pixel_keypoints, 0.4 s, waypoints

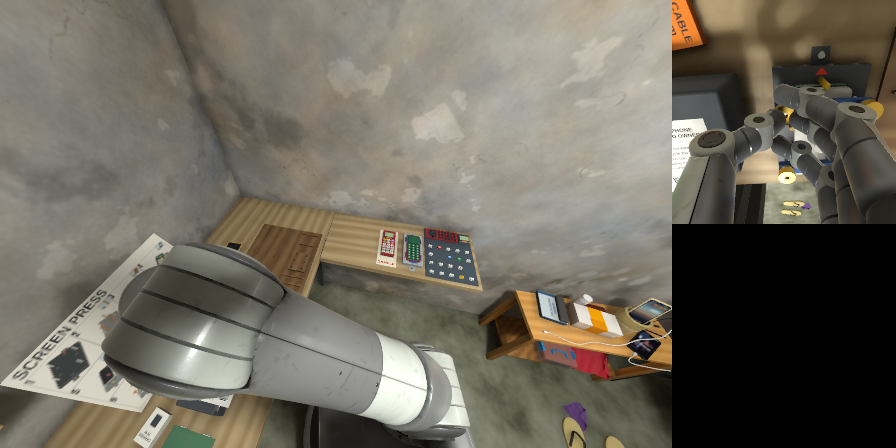R -351 349 698, 0 65 76, 31 -72 62, 3, tips 0 -10 175, 30 -1 173, 0 16 180, -30 -3 172. Base. Camera 832, 0 -67 -74

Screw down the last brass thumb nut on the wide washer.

R371647508386667512390663499t500521488i500500500m500480492r500500500 B500500500
